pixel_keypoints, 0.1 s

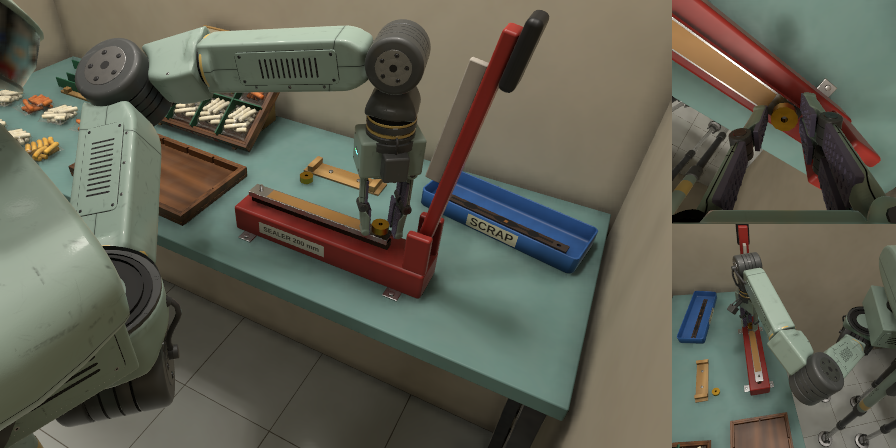R 65 -4 769, -3 77 63, 99 -7 14, 32. Base. Camera 577, 3 -77 -64

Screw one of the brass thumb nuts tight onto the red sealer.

R551387498529502489558484510 B500500500
